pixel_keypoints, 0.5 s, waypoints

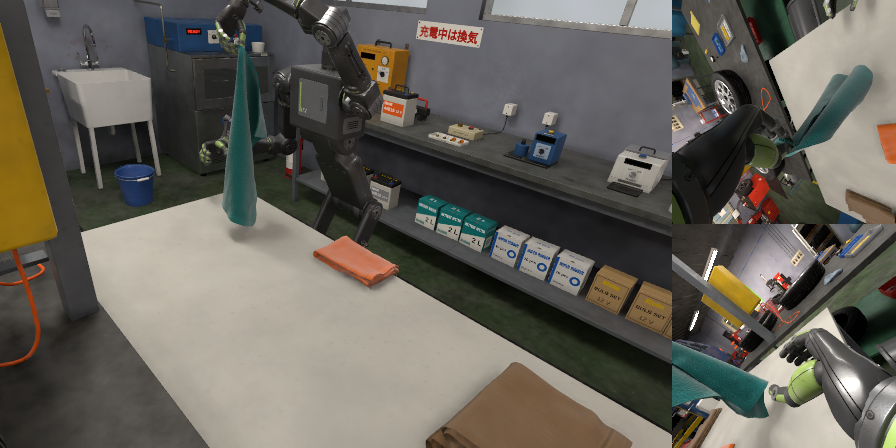R -452 -266 1590, 49 48 -73, -86 15 -48, 46, tips 15 16 124, 21 77 125, 4 78 126, -12 79 122, -27 81 110. L -283 -515 1229, 38 89 -24, 87 -43 -23, 0, tips 15 -47 122, 21 -54 125, 4 -55 124, -12 -50 122, -27 -52 109. Base. Camera 1549, 8 -88 -47

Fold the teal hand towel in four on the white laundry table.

R373379500389394498375396502t500500500i500501500r500500500l500500500 L391192500407236500401241500t506466478i498523488m500510495r500500500 B500500500
